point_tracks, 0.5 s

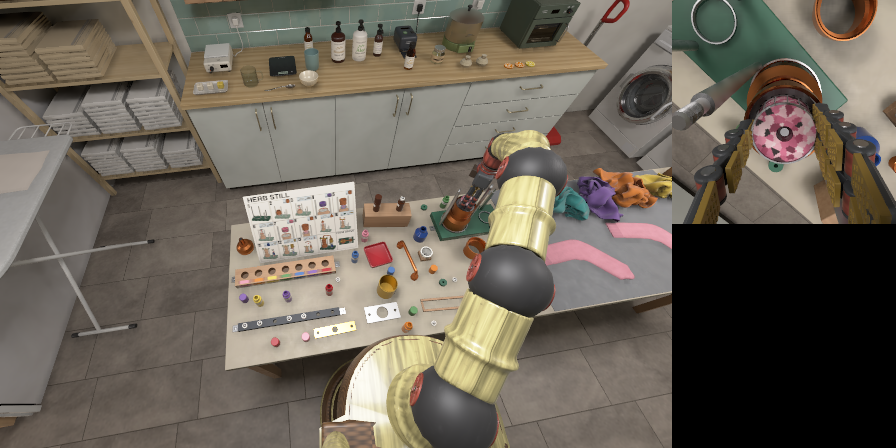R 527 -95 1126, 0 54 84, -52 72 -46, 53. Base. Camera 1895, 0 -53 -85
0: (480.7, 178.8, 1.025)
1: (470.4, 192.8, 1.143)
2: (464.7, 205.4, 1.109)
base: (0.000, 0.000, 0.000)

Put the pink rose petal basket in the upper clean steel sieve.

0: (480.3, 179.2, 1.027)
1: (470.6, 191.9, 1.148)
2: (463.7, 207.1, 1.108)
